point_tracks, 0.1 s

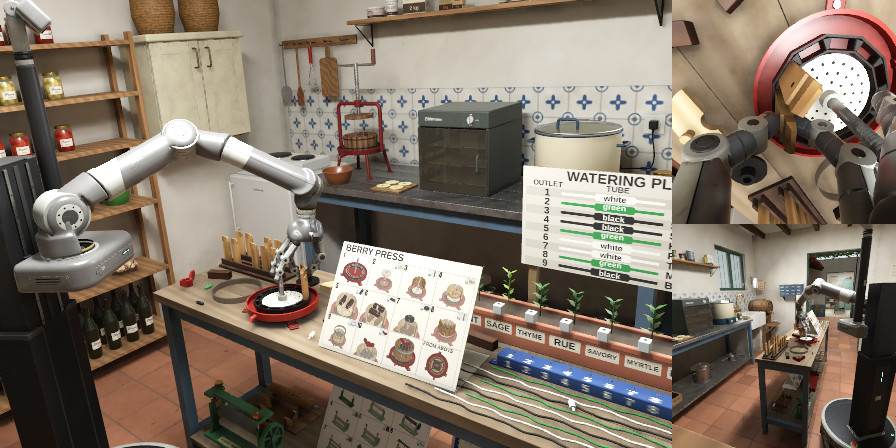R -100 147 1807, -4 96 27, -94 6 -33, 8, tips 0 -16 176, 30 95 176, 0 15 178, -30 95 176. Base. Camera 799, -8 -95 -30
0: (304.3, 233.2, 1.775)
1: (307.7, 269.2, 1.811)
2: (299.2, 269.9, 1.802)
3: (0.000, -0.016, 0.176)
4: (0.030, 0.095, 0.176)
5: (0.000, 0.015, 0.178)
6: (-0.030, 0.095, 0.176)
base: (0.000, 0.000, 0.000)

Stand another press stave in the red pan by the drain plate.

0: (304.3, 233.4, 1.775)
1: (308.7, 269.3, 1.813)
2: (298.2, 270.1, 1.802)
3: (0.000, -0.021, 0.175)
4: (0.030, 0.097, 0.175)
5: (0.000, 0.019, 0.178)
6: (-0.030, 0.097, 0.175)
